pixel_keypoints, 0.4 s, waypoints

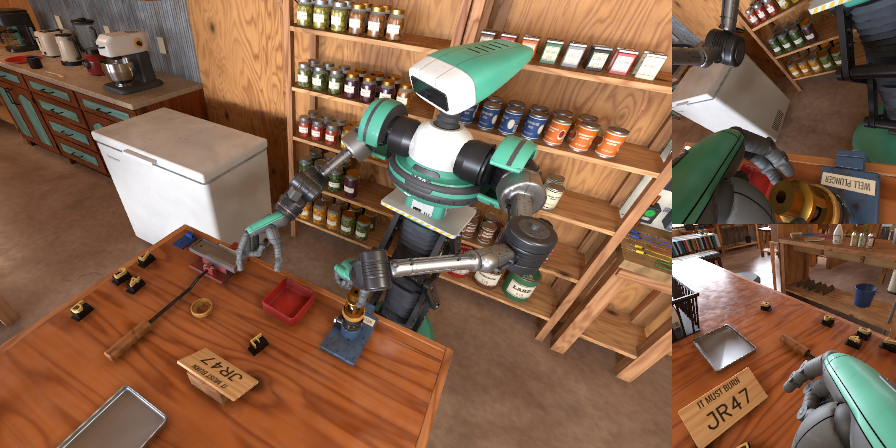R -183 100 792, -3 100 0, -100 -3 -6, 48, tips 15 4 125, 15 90 126, 6 43 74, -10 40 66, -21 39 60. L 50 167 799, -7 78 63, 22 63 -75, 39, tips 15 -20 124, 24 -74 125, 6 -74 125, -10 -40 66, -21 -39 60. Base. Camera 794, 6 -78 -62

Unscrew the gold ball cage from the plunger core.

R424486500439561500407560500t500499500i500500500m500500500r500500501l500500501 L525548501513613504525590497t500500500m500500500r500500500l500500500
